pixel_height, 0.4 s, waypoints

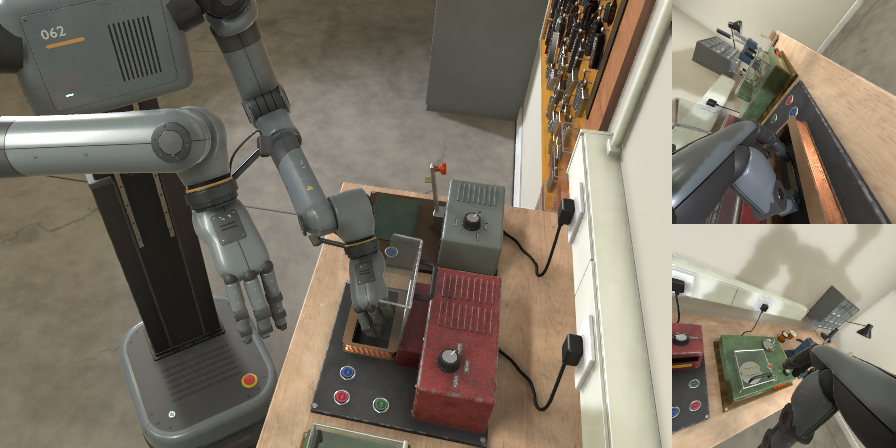R -115 653 517, 1 100 -1, 45 -1 -89, 96, tips 17 -13 122, 29 106 123, 6 107 125, -18 107 121. L 69 978 705, 33 94 -5, 0 5 100, 25, tips 16 -18 123, 26 -73 125, 6 -45 65, -14 -43 57. Camera 1008, -1 71 70, 100 1 0

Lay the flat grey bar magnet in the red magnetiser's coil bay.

R254292355 L375316037500500500508t501505500i501493500m500501510r500502509
